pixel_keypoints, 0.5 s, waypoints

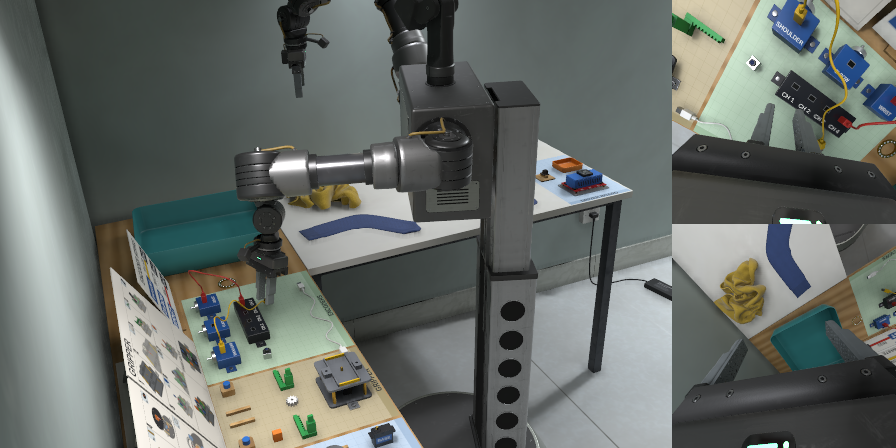R -107 -408 2161, 7 89 46, -1 46 -89, 110. L -175 180 1785, -7 95 30, -66 -27 70, 27. Base. Camera 1074, -7 -89 -46

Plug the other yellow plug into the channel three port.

R460236500 L401536549412591556426591562 B500500500
